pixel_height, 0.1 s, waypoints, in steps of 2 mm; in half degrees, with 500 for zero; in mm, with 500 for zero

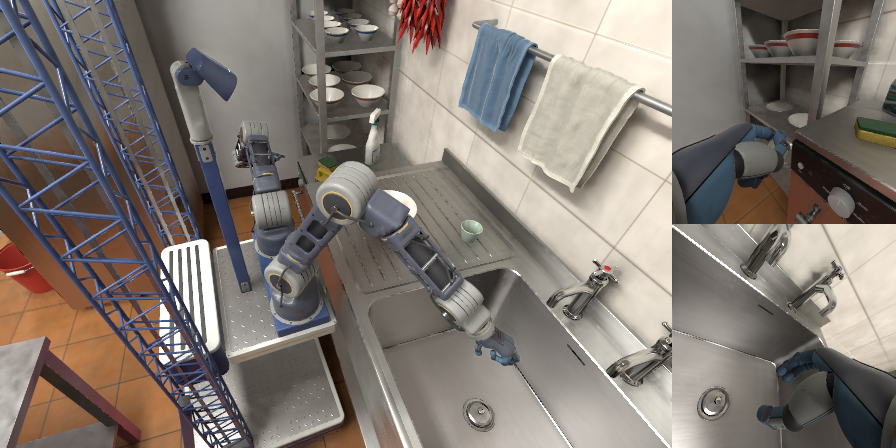R 363 794 401, 5 100 -2, 94 -5 -34, 42, tips 12 12 104, 20 67 105, 5 67 105, -8 34 55. L -289 973 1513, 79 61 0, -5 7 -100, 0, tips 27 -65 80, 24 -89 104, 4 -34 54, -8 -31 49. Camera 1725, -1 68 74, 100 1 0

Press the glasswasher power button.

R491354466500500500501t500499500i500500500m500500500r500500500 L280163373500499500501t500500500i500497498m500500500r500500500
